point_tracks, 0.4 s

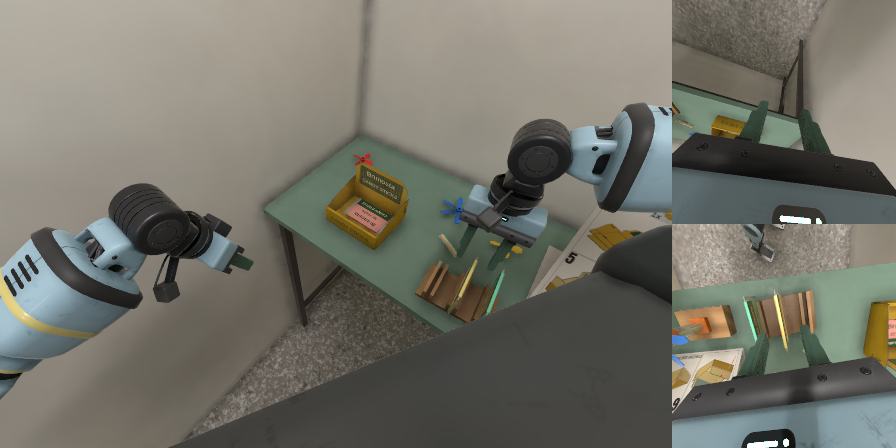R 254 57 547, -9 74 66, -84 -41 35, 44. L -189 64 577, 22 34 92, -85 -39 34, 44. Base. Head -21 50. Camera 594, 0 -65 -76
0: (507.5, 202.2, 0.468)
1: (495.0, 263.2, 0.536)
2: (458.9, 247.2, 0.559)
10: (194.2, 238.2, 0.467)
11: (222.4, 249.7, 0.588)
12: (247.5, 264.2, 0.566)
base: (0.000, 0.000, 0.000)
head: (-0.364, 0.865)

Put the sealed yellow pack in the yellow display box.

0: (509.1, 208.3, 0.472)
1: (496.1, 268.7, 0.539)
2: (460.6, 251.8, 0.563)
10: (194.0, 238.1, 0.468)
11: (222.3, 249.6, 0.589)
12: (247.3, 264.0, 0.567)
